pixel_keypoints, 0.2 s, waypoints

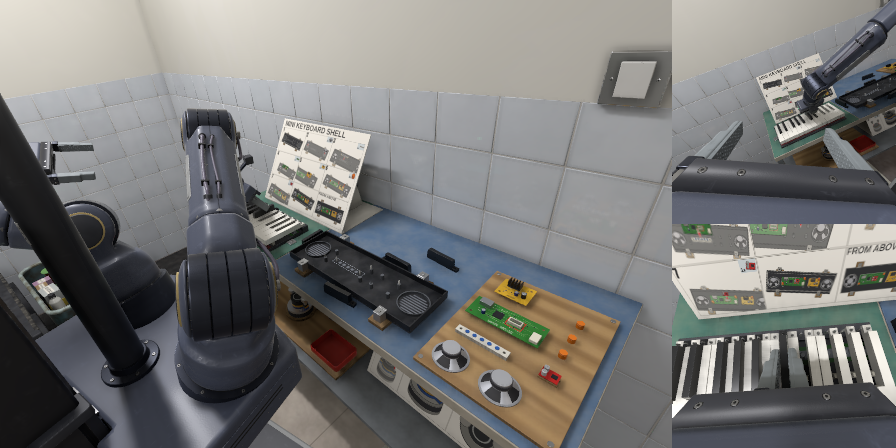R -234 -57 1109, 51 44 74, 68 32 -66, 11. L -639 -163 890, 86 -14 49, 43 72 -55, 110. Base. Camera 546, -10 -86 -51

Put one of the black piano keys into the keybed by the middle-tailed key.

R400446504425473500429476506 L194408500255429500253382500 B500501500
